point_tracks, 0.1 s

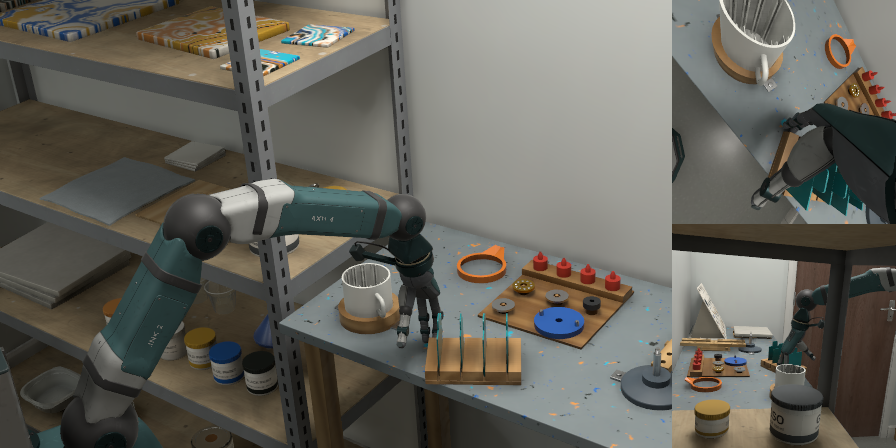R 139 198 1815, -6 100 0, 50 3 87, 96, tips 15 -12 123, 24 105 124, 7 108 125. Base. Camera 1074, -10 -88 -46
0: (419.8, 268.5, 1.815)
1: (400.8, 340.1, 1.764)
2: (429.7, 335.8, 1.865)
3: (0.015, -0.012, 0.123)
4: (0.024, 0.105, 0.124)
5: (0.007, 0.108, 0.125)
base: (0.000, 0.000, 0.000)

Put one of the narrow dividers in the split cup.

0: (415.6, 271.8, 1.807)
1: (400.7, 344.1, 1.752)
2: (426.3, 339.6, 1.856)
5: (0.006, 0.104, 0.126)
